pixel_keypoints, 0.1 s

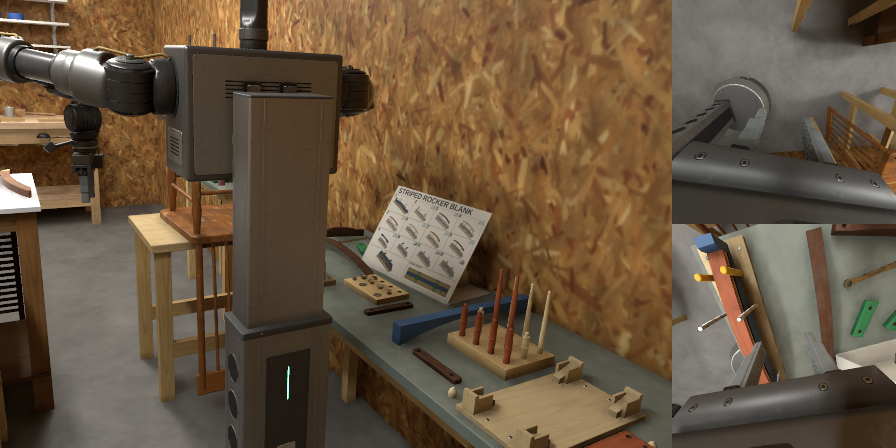R -114 -86 2041, -4 96 26, 87 -9 48, 55. L -670 -77 1550, -5 96 27, -19 -27 94, 48. Base. Camera 667, 5 -96 -27

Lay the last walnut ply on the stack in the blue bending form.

R475400523465450523483448523 L250391500 B500500500
